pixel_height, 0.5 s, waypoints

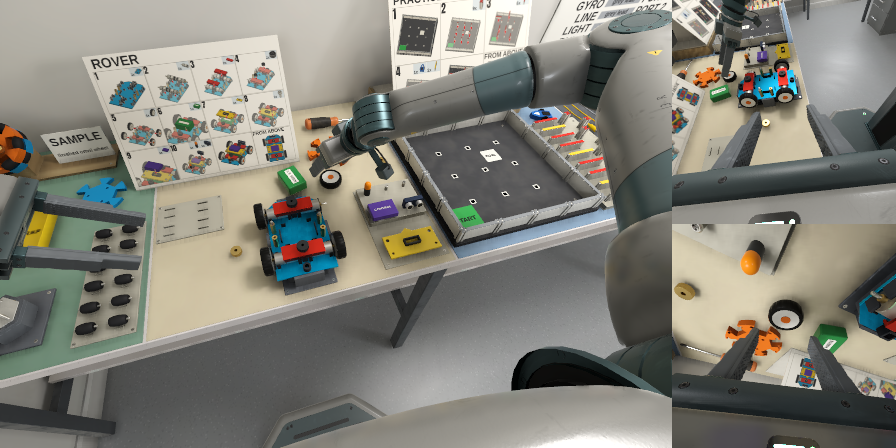R -16 533 581, -32 82 47, -83 0 -56, 76. L -303 392 263, 79 57 22, 27 0 -96, 70. Base. Camera 588, 0 80 60, 100 0 0

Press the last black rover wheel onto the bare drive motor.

R329170034500500500500 L132239196500500500500
